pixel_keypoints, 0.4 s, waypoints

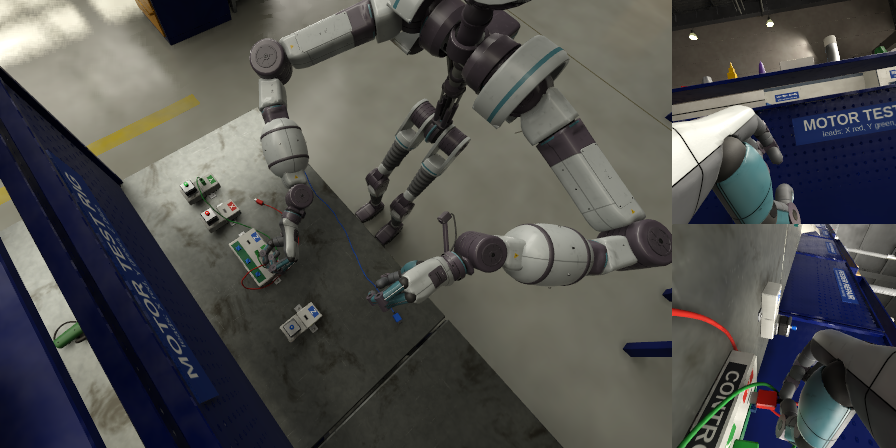R -232 138 1035, -80 60 8, 52 75 -42, 0, tips 21 46 133, 28 63 136, 9 54 84. L 82 151 707, -80 35 50, 41 -30 86, 18, tips 24 -32 133, 25 -85 135, 9 -55 92. Base. Camera 1969, 8 -38 -92

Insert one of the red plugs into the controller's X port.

R456530505427560505430567504t504505499i501496498m500500500 L586579499539593503533606495t500501500i500500500m500500499 B499500500
